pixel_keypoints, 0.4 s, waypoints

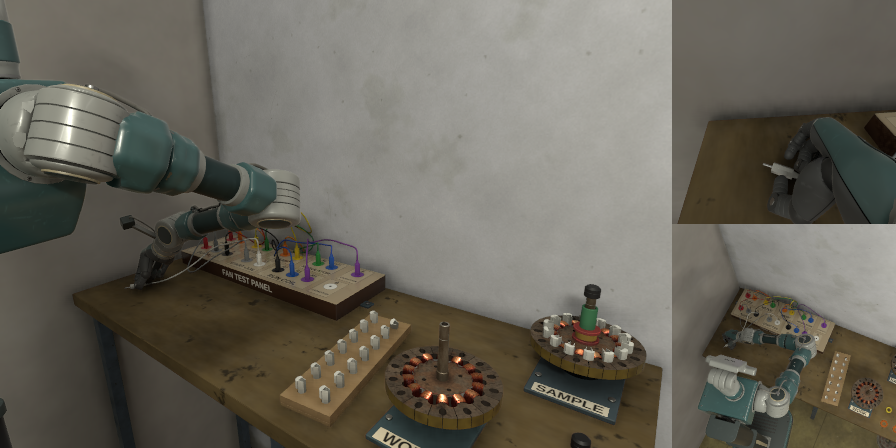R -507 157 1066, -43 90 5, -40 -24 88, 12, tips 17 28 106, 17 66 108, 7 44 74, -10 40 66, -22 39 60. Base. Camera 439, -3 -96 -28

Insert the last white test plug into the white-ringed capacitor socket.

R321536503302603500301594506t500500500i500500500m500500500r500500500l500500500 B500500500
